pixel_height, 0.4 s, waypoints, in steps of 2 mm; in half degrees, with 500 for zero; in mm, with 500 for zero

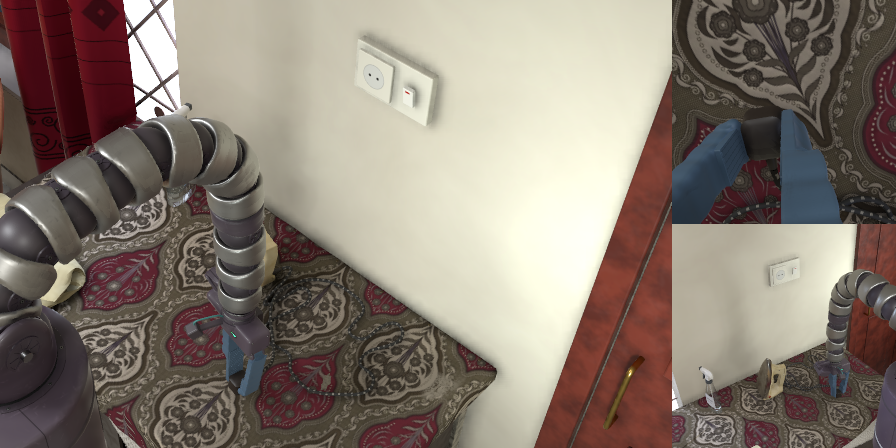R -115 1567 1149, -4 100 -5, -62 1 79, 32. Camera 2420, 4 70 71, 100 -5 0

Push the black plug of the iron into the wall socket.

R250331472517548488469
